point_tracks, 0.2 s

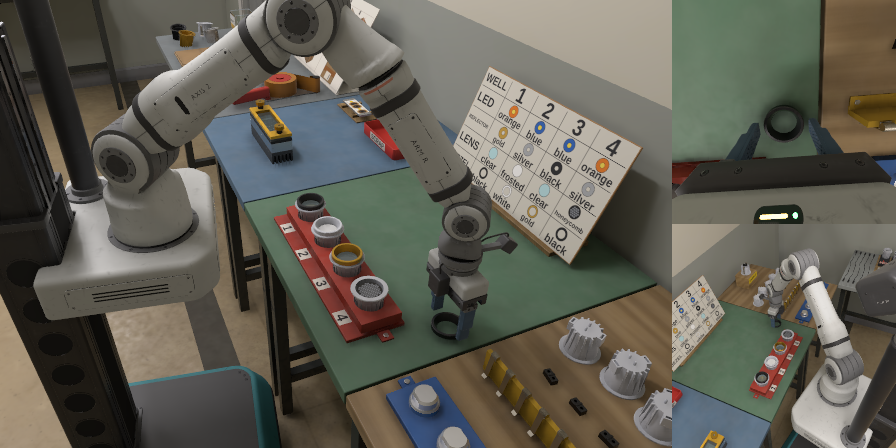R 200 165 975, 0 81 58, 40 53 -75, 70. Base. Camera 727, 1 -82 -58
0: (457.4, 264.0, 0.906)
1: (435.1, 300.4, 1.009)
2: (463.2, 334.0, 0.942)
base: (0.000, 0.000, 0.000)

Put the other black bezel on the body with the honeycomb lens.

0: (456.3, 267.8, 0.911)
1: (436.6, 306.6, 1.007)
2: (459.2, 333.8, 0.953)
